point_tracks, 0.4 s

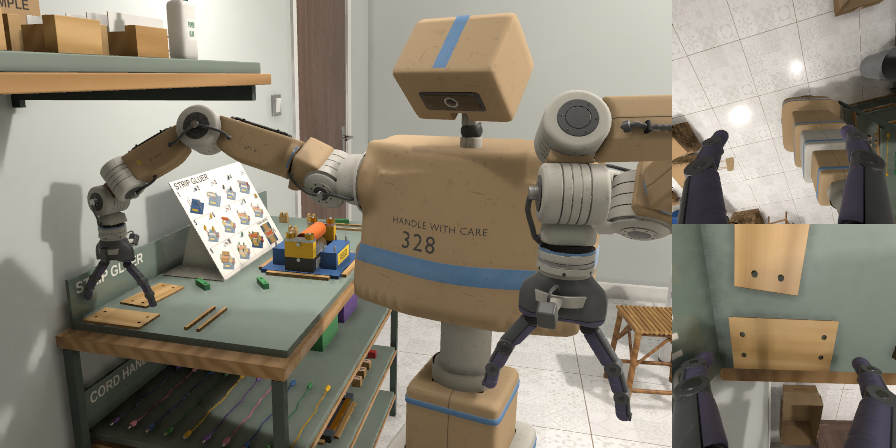R -491 173 1349, 2 97 24, 95 6 -29, 126, tips 0 -86 139, 0 85 140. L 254 196 691, 1 97 24, -87 -11 48, 126, tips 0 75 146, 0 -74 147. Base. Camera 1354, -1 -97 -24
0: (113.6, 248.6, 1.320)
1: (92.4, 296.2, 1.371)
2: (146.9, 302.3, 1.328)
3: (0.000, -0.086, 0.139)
4: (0.000, 0.085, 0.140)
10: (561.6, 294.2, 0.662)
11: (490.6, 376.4, 0.726)
12: (622.2, 407.3, 0.656)
13: (0.000, 0.075, 0.146)
14: (0.000, -0.074, 0.147)
base: (0.000, 0.000, 0.000)

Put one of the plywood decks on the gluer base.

0: (115.2, 264.4, 1.329)
1: (94.1, 311.1, 1.380)
2: (148.3, 317.6, 1.337)
3: (0.000, -0.086, 0.140)
10: (561.5, 294.3, 0.662)
11: (490.5, 376.5, 0.726)
12: (622.1, 407.4, 0.656)
